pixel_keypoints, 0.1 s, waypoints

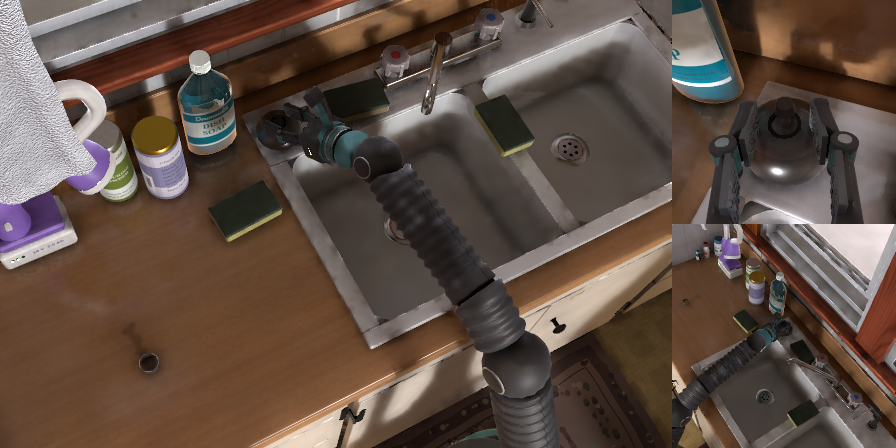R -97 -186 1412, -70 -36 61, 66 -66 37, 40. Camera 1407, 5 -45 -89

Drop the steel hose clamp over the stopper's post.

R499385484437374483465336487
